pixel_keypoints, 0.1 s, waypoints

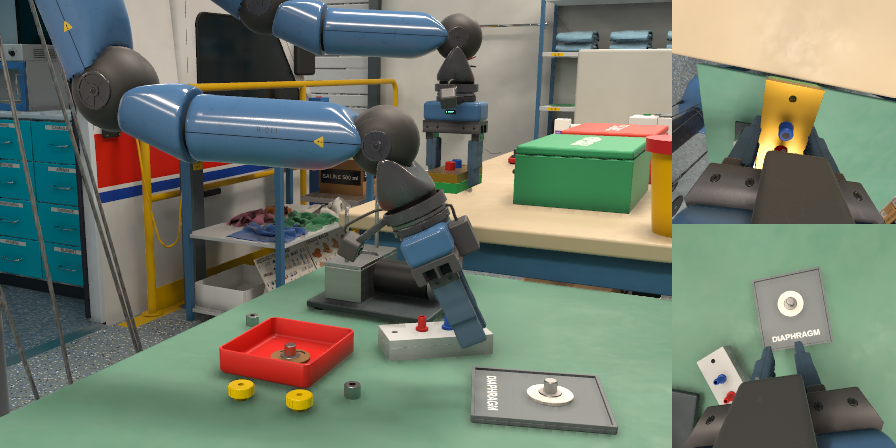R 146 112 829, 43 90 11, -18 20 -96, 30. L 194 -78 1259, -1 98 20, 89 10 -45, 58. Base. Camera 347, 0 -98 -20

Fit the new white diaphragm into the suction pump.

R649544480714670466715695465 L618316499634428501596423497 B500500500
